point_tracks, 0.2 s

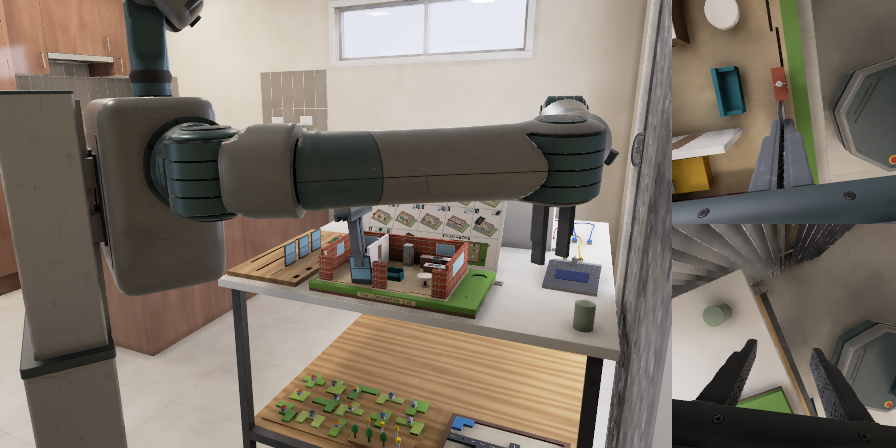R 411 58 955, 2 97 24, -84 15 -53, 66. L 61 96 1268, 13 97 19, -45 23 -86, 3. Base. Camera 478, -2 -97 -25
0: (555.0, 191.4, 0.926)
1: (562.7, 249.2, 0.978)
2: (535.4, 257.2, 0.933)
10: (353.2, 214.6, 1.245)
11: (357.2, 262.0, 1.258)
12: (360.8, 259.4, 1.277)
base: (0.000, 0.000, 0.000)

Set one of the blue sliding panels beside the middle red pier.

0: (554.8, 191.3, 0.926)
1: (562.6, 249.1, 0.978)
2: (535.4, 257.2, 0.933)
10: (353.9, 215.6, 1.244)
11: (357.0, 262.8, 1.260)
12: (360.2, 260.5, 1.278)
